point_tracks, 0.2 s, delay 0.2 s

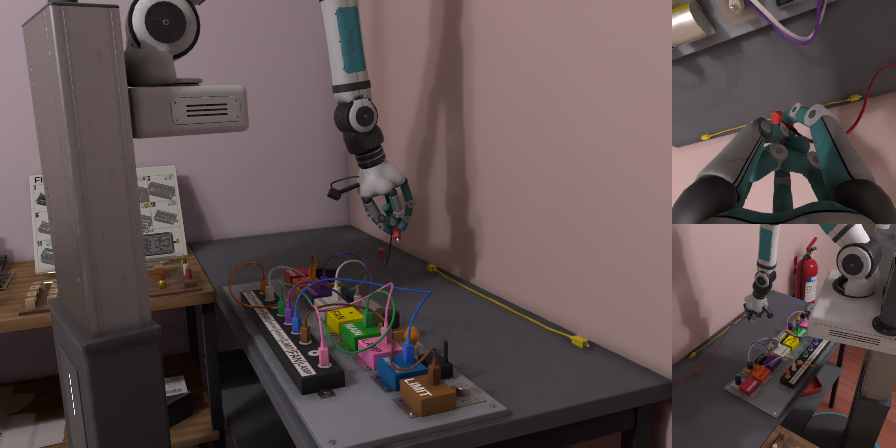R 128 6 1323, 35 88 33, 70 -48 53, 13, tips 0 11 131, 13 -7 146, -14 -19 85, -8 6 144, 15 8 111. Base. Camera 445, -4 -98 -19
0: (376.6, 174.9, 1.284)
1: (390.2, 229.6, 1.314)
2: (400.3, 222.0, 1.332)
3: (0.000, 0.011, 0.131)
4: (0.013, -0.007, 0.146)
5: (-0.014, -0.019, 0.085)
6: (-0.008, 0.006, 0.144)
7: (0.015, 0.008, 0.111)
base: (0.000, 0.000, 0.000)

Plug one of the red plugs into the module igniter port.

0: (370.3, 183.7, 1.281)
1: (382.9, 238.8, 1.310)
2: (394.2, 231.0, 1.328)
3: (0.000, 0.018, 0.123)
4: (0.002, 0.000, 0.139)
5: (-0.013, -0.017, 0.093)
6: (0.006, -0.006, 0.132)
7: (0.019, 0.006, 0.103)
